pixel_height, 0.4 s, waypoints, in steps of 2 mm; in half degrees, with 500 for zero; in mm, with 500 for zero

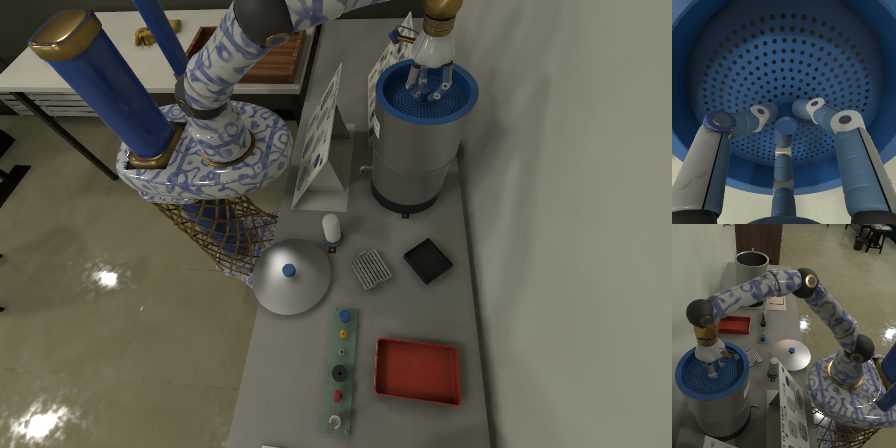R 181 498 634, 1 100 0, 87 -1 49, 18, tips 0 -15 146, 16 9 148, -16 9 148. Camera 1593, -6 87 48, 100 7 0

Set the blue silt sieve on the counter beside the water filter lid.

R425080564500500500499t500527483i465481472m534482473
